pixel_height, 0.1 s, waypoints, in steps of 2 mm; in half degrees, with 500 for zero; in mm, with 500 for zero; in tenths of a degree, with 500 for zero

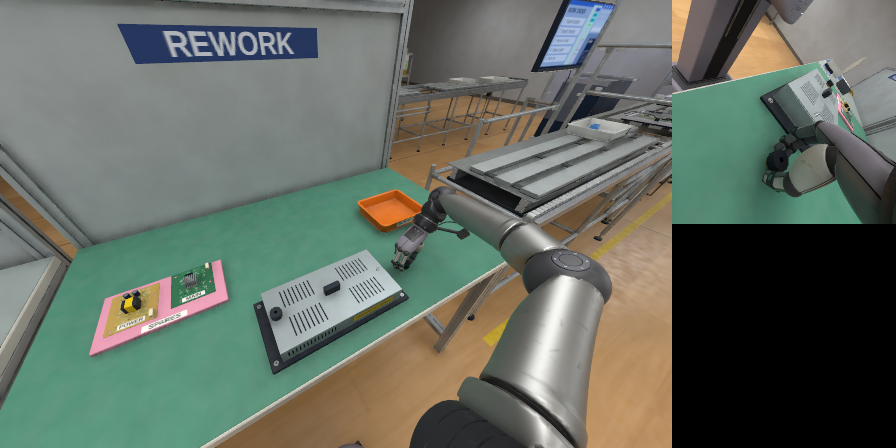R 197 492 423, 0 100 0, -85 0 -53, 26, tips 12 20 105, 21 59 105, 5 59 105, -8 36 47. Base. Camera 1306, 0 63 77, 100 0 0

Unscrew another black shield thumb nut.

R404263407500498500508t500496500i500503500m500503500r500499504 B500500500
